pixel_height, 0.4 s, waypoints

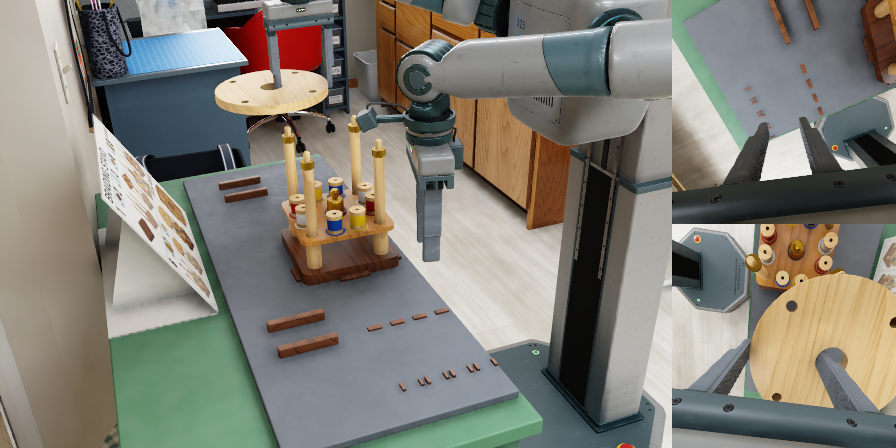R -88 442 1404, 0 100 1, -95 1 -31, 92. L 109 538 917, 0 100 0, -5 0 100, 45. Base. Camera 749, -2 48 88, 100 5 0

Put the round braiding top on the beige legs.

R354101310500501500490 L427242211 B500500500
